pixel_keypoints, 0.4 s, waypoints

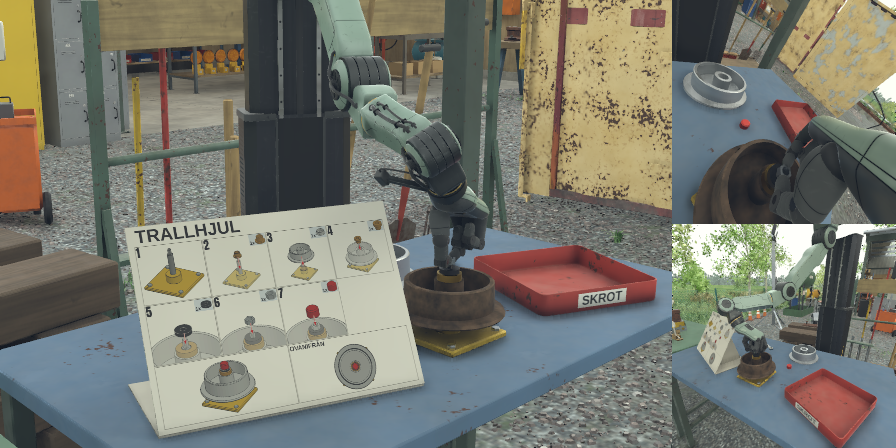R 203 72 1629, 1 96 28, 52 -25 82, 5, tips 22 38 128, 24 71 131, 8 54 76, -14 52 67. Base. Camera 614, 0 -97 -25

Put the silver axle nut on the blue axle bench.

R617434495612536497619532492t501504499i501495498m500499501r500499500 B500500500
